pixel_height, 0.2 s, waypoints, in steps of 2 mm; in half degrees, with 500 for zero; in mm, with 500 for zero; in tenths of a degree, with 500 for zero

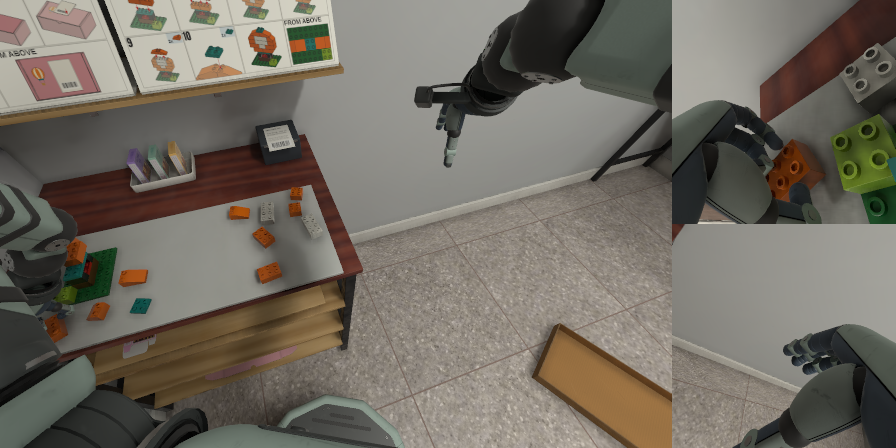R 184 294 400, 0 100 0, 14 0 99, 81, tips 13 -10 103, 18 89 104, 3 90 105, -11 90 102. L -570 577 185, 0 100 -2, 76 1 66, 21, tips 13 -16 90, 14 -63 91, 5 -36 62, -8 -34 55. Base. Camera 1398, 0 79 61, 100 0 0

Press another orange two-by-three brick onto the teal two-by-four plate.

R445141552 L051325410500500500492t501493500i500505500m500500501r500500501 B500500500
